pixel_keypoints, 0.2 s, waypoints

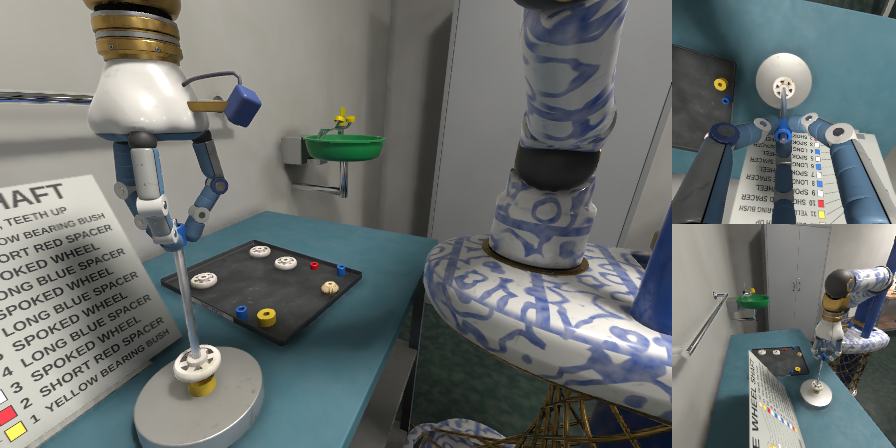R -157 8 307, 0 94 33, -73 23 -64, 12, tips 0 -14 146, 12 6 146, -13 7 145. Base. Camera 338, 1 -94 -34

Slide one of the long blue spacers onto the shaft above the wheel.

R331341541353528504331534527t500509496i494493496m506495497 B500500500
